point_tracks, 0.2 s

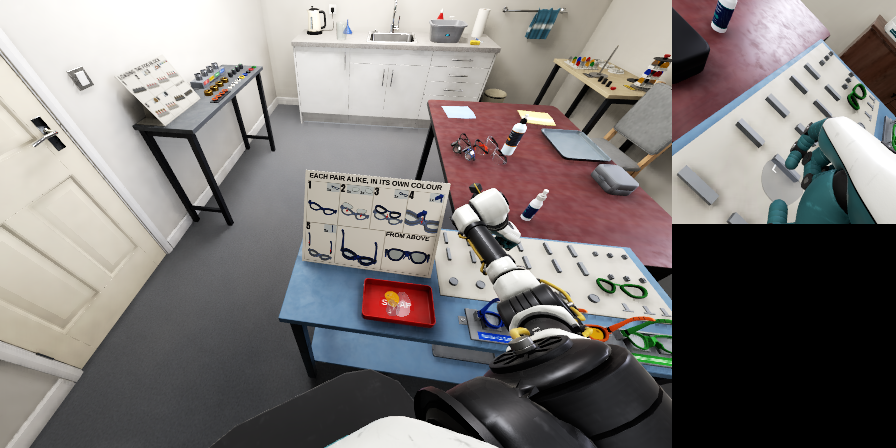R 497 67 818, -2 67 75, 100 -4 6, 20, tips 17 22 107, 17 70 108, 6 45 64, -10 43 57, -22 41 52. Base. Head -23 47. Camera 714, 0 -68 -73
0: (509.0, 218.4, 0.729)
1: (483.3, 244.0, 0.817)
2: (495.2, 243.5, 0.819)
3: (0.017, 0.022, 0.107)
4: (0.017, 0.070, 0.108)
5: (0.006, 0.045, 0.064)
6: (-0.010, 0.043, 0.057)
7: (-0.022, 0.041, 0.052)
base: (0.000, 0.000, 0.000)
head: (-0.400, 0.822)

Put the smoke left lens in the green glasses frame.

0: (508.9, 218.4, 0.729)
1: (485.5, 243.8, 0.817)
2: (492.9, 243.5, 0.819)
3: (0.017, 0.025, 0.105)
4: (0.018, 0.064, 0.107)
7: (-0.021, 0.041, 0.053)
base: (0.000, -0.001, -0.001)
